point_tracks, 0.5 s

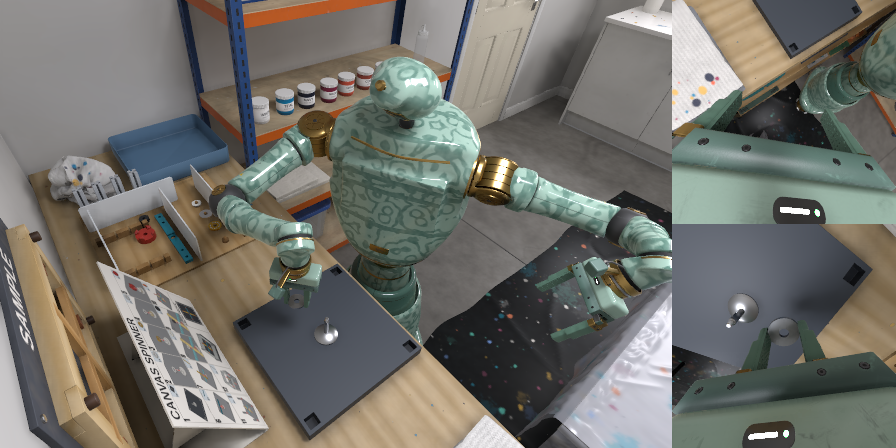R -95 184 974, -5 72 69, -98 -16 10, 38. L 434 173 810, -59 53 61, 13 -68 72, 110. Base. Camera 934, 4 -73 -68
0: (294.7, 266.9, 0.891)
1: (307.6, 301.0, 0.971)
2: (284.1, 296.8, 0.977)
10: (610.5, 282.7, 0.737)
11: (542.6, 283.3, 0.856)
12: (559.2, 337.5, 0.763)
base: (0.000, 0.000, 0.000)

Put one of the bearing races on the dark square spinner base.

0: (326.2, 277.5, 0.867)
1: (336.1, 311.2, 0.947)
2: (313.5, 308.4, 0.950)
10: (610.6, 282.4, 0.737)
11: (542.6, 283.2, 0.856)
12: (559.2, 337.2, 0.763)
